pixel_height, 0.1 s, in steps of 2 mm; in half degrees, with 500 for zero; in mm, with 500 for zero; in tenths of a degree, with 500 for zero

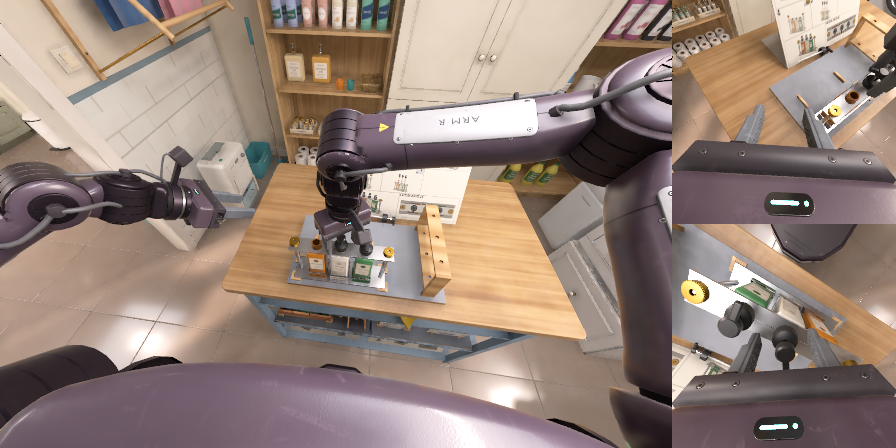R 15 457 296, 0 100 0, -89 0 -45, 60. L -218 387 356, 57 64 52, 67 0 -74, 50. Base. Camera 1512, 0 79 61, 100 0 0

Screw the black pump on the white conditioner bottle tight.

R341242527500498500505 L242204562 B500500500
